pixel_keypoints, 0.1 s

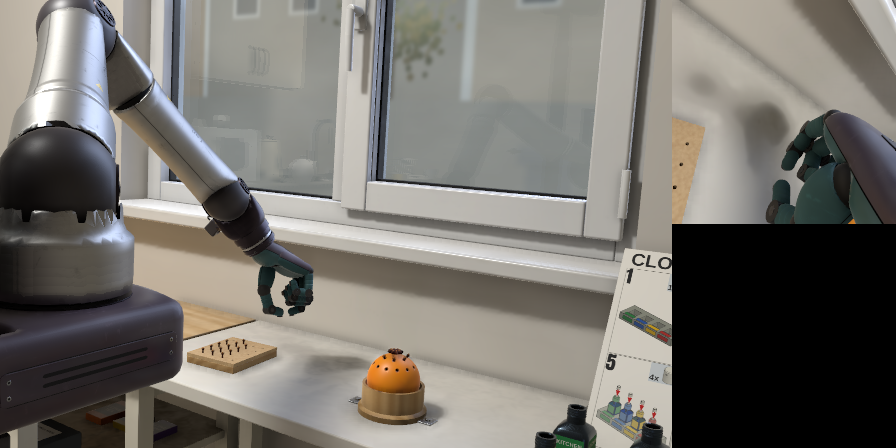R -84 163 1250, 7 100 -7, 81 -1 59, 3, tips 18 34 107, 19 60 108, 7 43 74, -10 40 66, -22 40 59. Base. Camera 410, 5 -99 -12

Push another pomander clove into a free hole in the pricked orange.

R420547529417649531431646533t500500500i500500500m500500499r500500500l501499501 B500500500
